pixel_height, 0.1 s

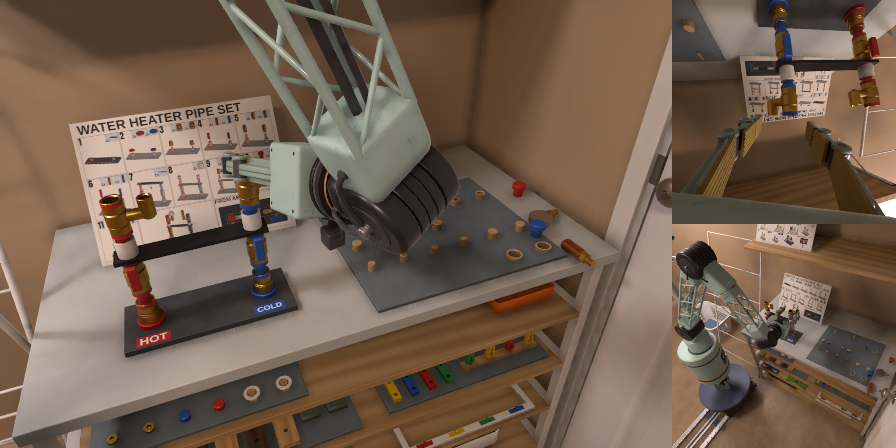R -126 330 672, -52 28 81, -85 -25 -46, 84. Base. Camera 623, -2 55 83, 100 4 0

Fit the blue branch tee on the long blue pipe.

R256159300486514498500 B500500500
